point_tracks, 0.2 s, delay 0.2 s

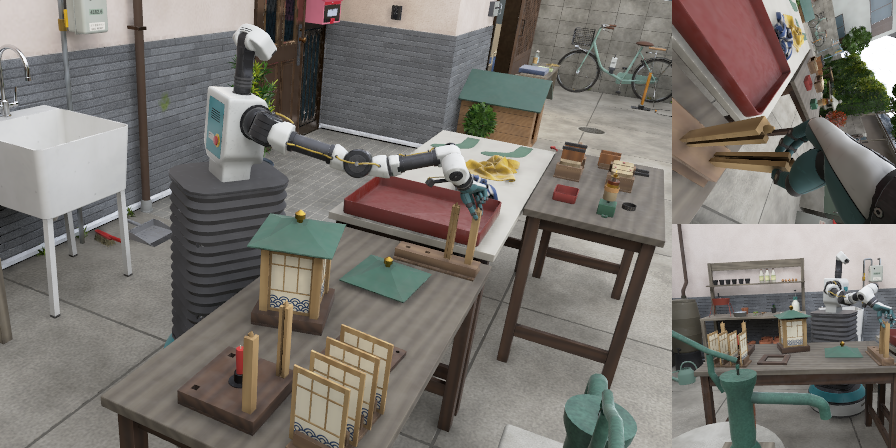R 479 -33 2130, 36 91 20, 42 -35 84, 19, tips 15 29 124, 24 63 125, 7 63 125, -9 38 58, -21 41 52. Base. Camera 1758, 8 -91 -40
0: (464.4, 180.8, 2.106)
1: (474.2, 215.3, 2.114)
2: (476.9, 211.4, 2.146)
3: (0.015, 0.029, 0.124)
4: (0.024, 0.063, 0.125)
5: (0.007, 0.063, 0.125)
6: (-0.009, 0.038, 0.058)
7: (-0.021, 0.041, 0.052)
base: (0.000, 0.000, 0.000)

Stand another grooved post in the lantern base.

0: (466.8, 168.0, 2.088)
1: (477.0, 202.2, 2.102)
2: (478.8, 199.9, 2.122)
3: (0.016, 0.047, 0.119)
4: (0.023, 0.054, 0.122)
5: (0.006, 0.054, 0.122)
7: (-0.021, 0.040, 0.053)
